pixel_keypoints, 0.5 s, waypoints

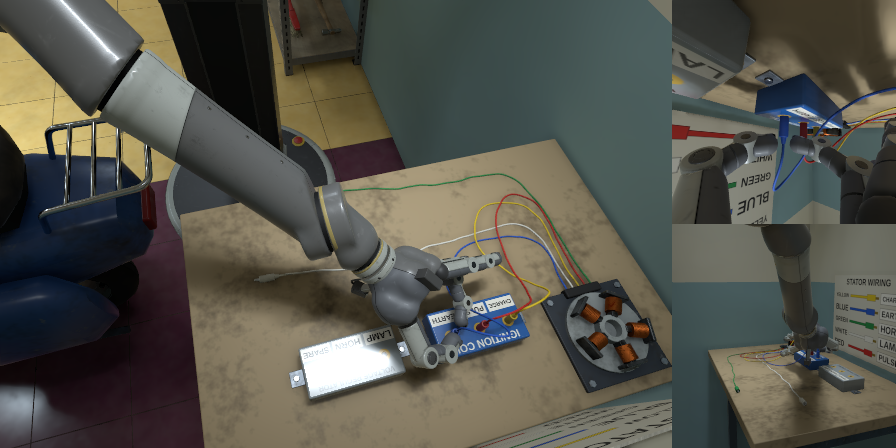R 187 163 612, 72 60 34, 43 -78 46, 14, tips 0 -20 157, 30 125 157, 0 17 160, -30 124 158. Camera 674, 4 -48 -88

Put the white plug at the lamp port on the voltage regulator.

R548567463594652479602618484t500500500i500500500m500500500r500501499
